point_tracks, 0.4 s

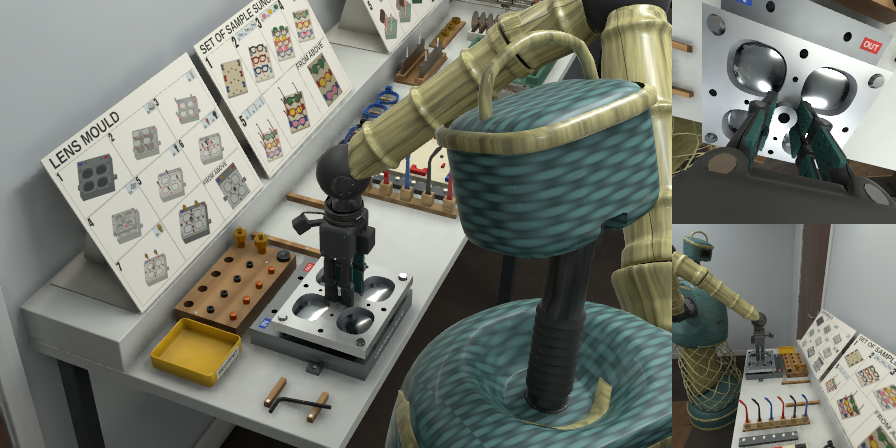R 14 107 1592, 1 81 59, 42 -53 73, 28. Base. Camera 1115, -1 -81 -59
0: (343.2, 228.9, 1.522)
1: (337.5, 294.4, 1.574)
2: (349.2, 278.0, 1.609)
base: (0.000, 0.000, 0.000)

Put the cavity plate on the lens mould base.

0: (343.2, 234.7, 1.528)
1: (340.8, 294.7, 1.591)
2: (345.6, 287.8, 1.606)
